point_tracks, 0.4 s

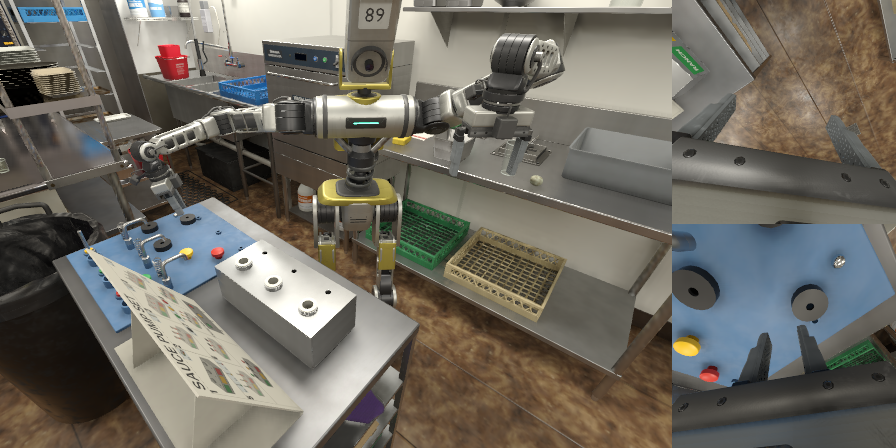R -517 -52 1085, 23 78 58, -24 -53 81, 32. L 301 -113 667, 0 83 55, 100 -2 4, 110. Base. Camera 646, 0 -83 -55
0: (160.2, 176.4, 1.015)
1: (178.5, 211.5, 1.063)
2: (180.9, 203.7, 1.106)
10: (498.5, 107.5, 0.600)
11: (513.0, 167.3, 0.669)
12: (450.8, 168.4, 0.664)
base: (0.000, 0.000, 0.000)

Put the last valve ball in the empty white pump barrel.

0: (151.5, 174.5, 1.077)
1: (169.5, 207.7, 1.124)
2: (173.4, 200.2, 1.167)
10: (498.5, 107.1, 0.600)
11: (513.1, 167.0, 0.669)
12: (450.7, 168.1, 0.663)
